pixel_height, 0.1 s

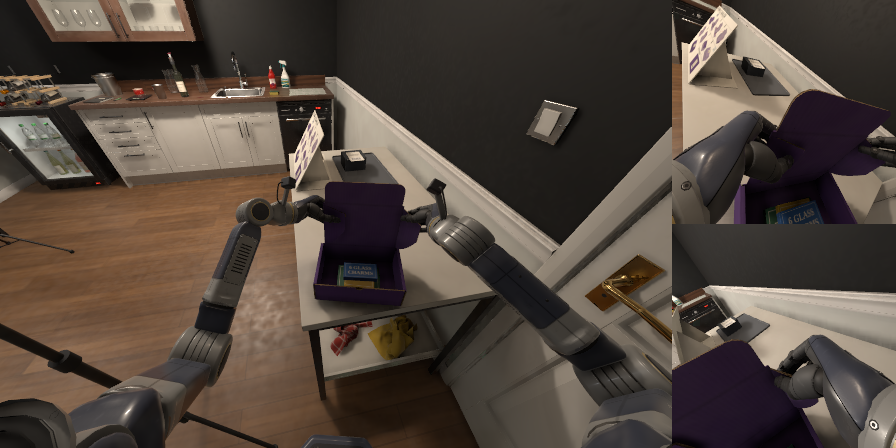R 197 392 490, -54 59 60, 75 1 66, 0, tips 15 42 124, 20 54 125, 5 53 125, -13 52 122, -28 51 109. L 3 411 514, 86 50 -6, -6 -2 -100, 3, tips 15 -38 123, 20 -56 125, 4 -56 124, -13 -57 121, -27 -56 109. Base. Head 3 40. Camera 593, 0 65 76, 100 0 0

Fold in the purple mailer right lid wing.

R405217202500520501500t505536479i499479490m500490495r501495498l501499499 L336217182500500500497t504468483i500520490m501510495r500501499l500501500 B500500500
